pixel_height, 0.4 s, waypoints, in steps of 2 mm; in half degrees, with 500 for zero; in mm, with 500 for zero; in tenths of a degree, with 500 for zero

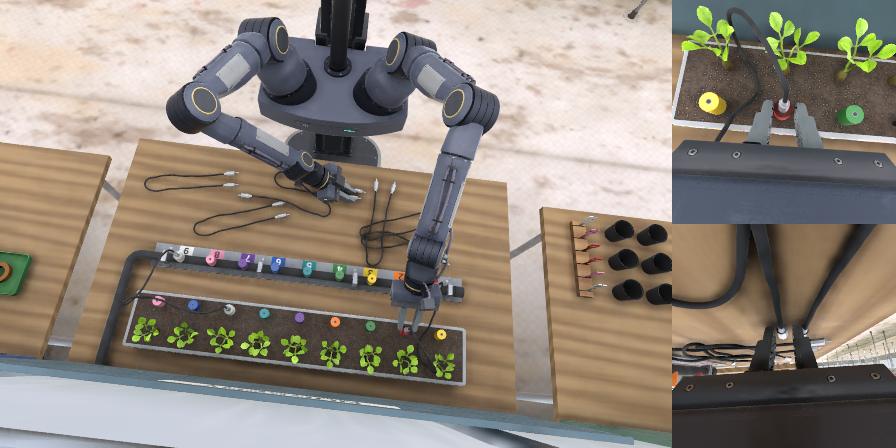R 100 1140 519, 71 70 -7, 10 0 100, 19. L 226 1019 115, -6 77 -63, -99 1 10, 24. Base. Camera 1957, 4 94 35, 100 -5 0

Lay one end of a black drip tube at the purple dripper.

R350194408500500500481 L407324469 B500500500
